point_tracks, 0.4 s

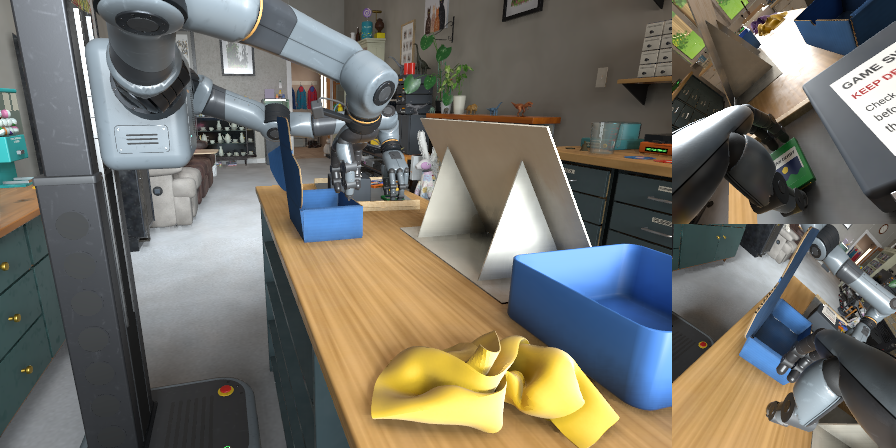R 19 -71 830, 1 96 28, -22 -27 94, 37, tips 16 20 124, 26 73 124, 6 73 124, -15 73 121. L 170 -90 1294, 1 97 25, -22 -24 95, 65, tips 17 -6 123, 27 -88 125, 6 -87 125, -13 -40 67. Base. Camera 1096, -1 -96 -27
0: (344.0, 124.2, 0.796)
1: (348.0, 189.6, 0.803)
2: (341.0, 184.0, 0.856)
3: (0.016, 0.020, 0.124)
4: (0.026, 0.073, 0.124)
5: (0.006, 0.073, 0.124)
6: (-0.015, 0.073, 0.121)
10: (391.4, 154.4, 1.263)
11: (385.8, 191.4, 1.334)
12: (395.2, 196.3, 1.253)
13: (0.017, -0.006, 0.123)
14: (0.027, -0.088, 0.125)
15: (0.006, -0.087, 0.125)
16: (-0.013, -0.040, 0.067)
base: (0.000, 0.000, 0.000)

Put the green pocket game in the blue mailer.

0: (344.1, 124.3, 0.796)
1: (348.1, 189.6, 0.803)
2: (341.1, 184.1, 0.856)
3: (0.017, 0.020, 0.123)
4: (0.026, 0.074, 0.124)
10: (391.5, 154.5, 1.264)
11: (386.9, 192.0, 1.324)
12: (394.1, 195.8, 1.263)
13: (0.018, -0.024, 0.122)
14: (0.027, -0.079, 0.125)
15: (0.006, -0.077, 0.124)
16: (-0.013, -0.040, 0.064)
